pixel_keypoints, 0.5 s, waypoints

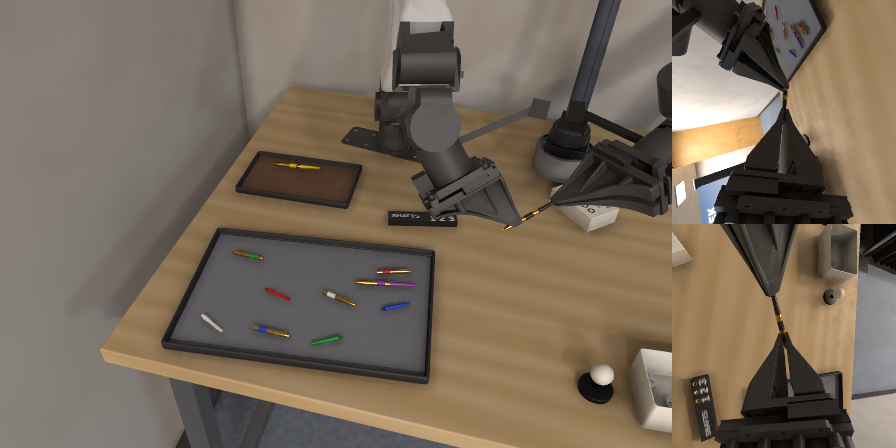R 235 -9 759, 50 84 21, 0 24 -97, 6. L 294 -35 754, -78 62 -5, 44 60 67, 3. Camera 1398, 0 -77 -64

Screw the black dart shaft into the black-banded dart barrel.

R634370500673485497678489503 L799397502727468486719451512
